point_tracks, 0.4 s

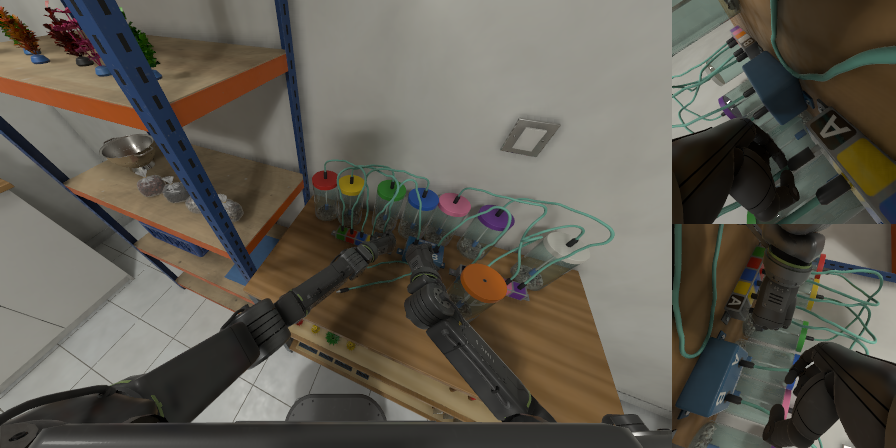R 251 91 612, 72 -5 69, -51 -72 47, 16, tips 14 20 91, 14 59 92, 5 36 62, -8 34 56, -18 33 50. L 164 31 763, 14 -59 80, -99 -14 7, 0, tips 15 -30 90, 16 -44 92, 5 -38 53, -9 -36 47, -18 -35 43. Base. Head 0 49. Camera 672, 0 -66 -75
0: (404.9, 263.8, 0.528)
1: (431.6, 261.4, 0.603)
2: (422.4, 251.1, 0.620)
3: (0.014, 0.020, 0.091)
4: (0.014, 0.059, 0.092)
5: (0.005, 0.036, 0.062)
6: (-0.008, 0.034, 0.056)
7: (-0.018, 0.033, 0.050)
10: (384.3, 257.2, 0.668)
11: (380.2, 231.8, 0.764)
12: (386.1, 232.6, 0.763)
13: (0.015, -0.030, 0.090)
14: (0.016, -0.044, 0.092)
15: (0.005, -0.038, 0.053)
16: (-0.009, -0.036, 0.047)
17: (-0.018, -0.035, 0.043)
base: (0.000, 0.000, 0.000)
head: (-0.001, 0.849)

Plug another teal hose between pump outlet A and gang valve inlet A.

0: (404.8, 263.7, 0.529)
1: (431.6, 261.3, 0.604)
2: (422.3, 250.9, 0.621)
3: (0.014, 0.019, 0.090)
4: (0.014, 0.060, 0.091)
10: (382.9, 260.6, 0.685)
11: (378.9, 235.4, 0.781)
12: (384.7, 236.2, 0.780)
13: (0.019, -0.054, 0.072)
14: (0.022, -0.021, 0.071)
15: (0.005, -0.037, 0.053)
17: (-0.018, -0.036, 0.043)
head: (0.001, 0.848)
